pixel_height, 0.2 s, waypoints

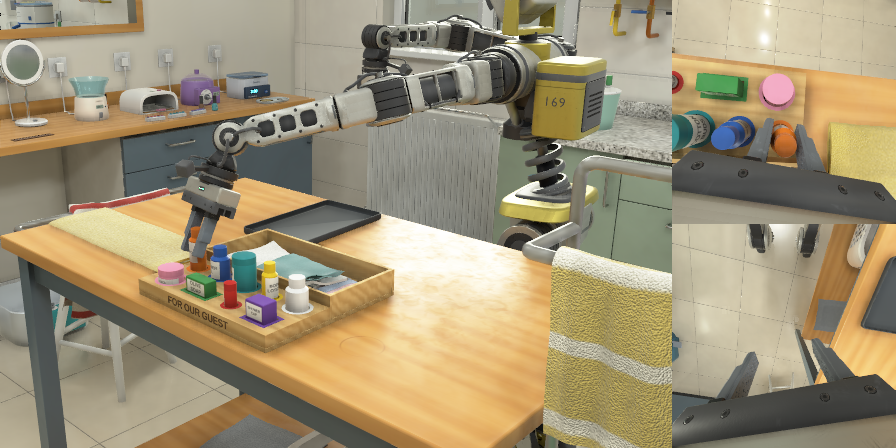R 103 370 2030, 0 100 -1, -29 -1 -96, 75. L -253 481 1340, -32 91 -26, -64 -1 77, 30. Base. Camera 553, 0 31 95, 100 -1 0

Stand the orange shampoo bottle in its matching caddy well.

R374118183 L193252061500500500497 B500500500
